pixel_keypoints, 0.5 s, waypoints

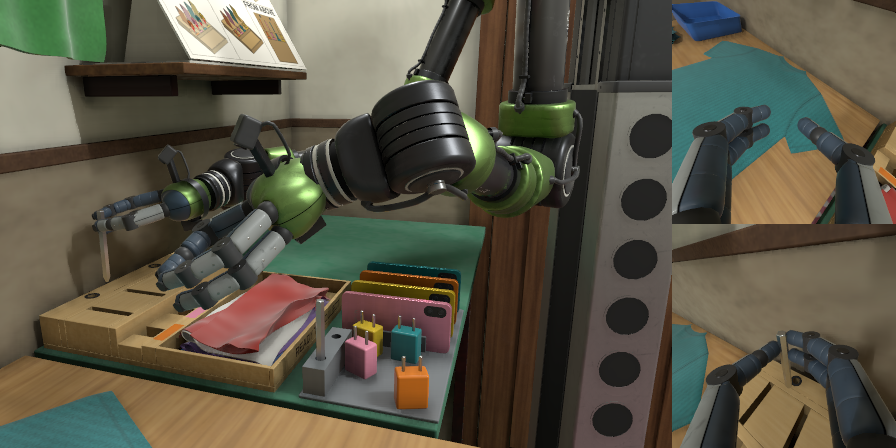R -338 -2 760, -93 30 -22, -29 -23 93, 5, tips 0 -12 145, 12 10 146, -12 11 147. L -132 44 438, -77 58 -25, -45 -22 87, 30, tips 0 24 146, 12 -23 147, -12 -23 147. Base. Camera 350, -1 -97 -25

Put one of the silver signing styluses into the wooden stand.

R335469500254505510257500504t500509497i500493497m500492497 L456456500339562504351591495t500499500i500501500m500501500 B500500500
